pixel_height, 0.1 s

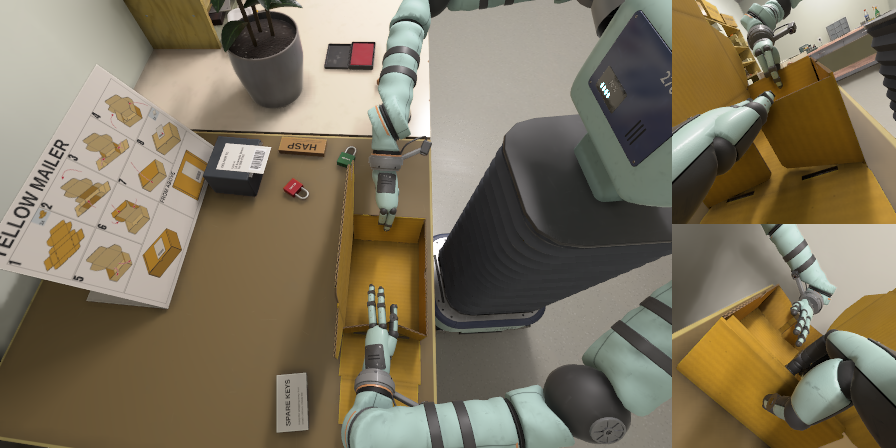R 61 623 302, -3 97 -24, -13 -24 -96, 3, tips 13 29 103, 14 51 105, 5 38 52. L 56 672 93, 30 85 43, 22 38 -90, 23, tips 43 -88 62, 22 -121 81, 4 -127 87. Base. Camera 680, -6 90 44, 100 7 0

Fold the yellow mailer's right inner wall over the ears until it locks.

R385222053507500499497t502515495i503482492m500500501 L388329005500500499500t500500501i500500500m500499499 B500500500
